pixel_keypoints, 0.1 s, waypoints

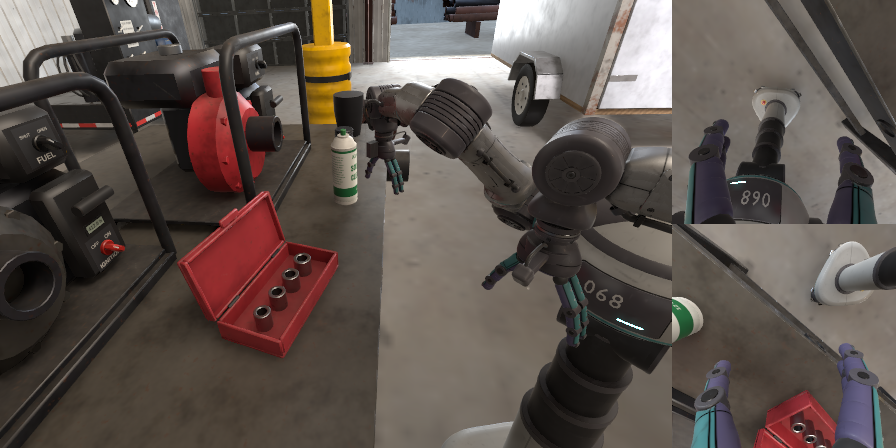R 103 -94 769, 5 84 54, 60 41 -69, 83, tips 0 -50 96, 8 49 97, -8 49 97. L 214 91 385, 5 84 54, -60 -41 69, 83, tips 0 50 96, 8 -49 97, -8 -49 97. Camera 473, -5 -84 -54

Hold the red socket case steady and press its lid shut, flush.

R547355500 L723484499
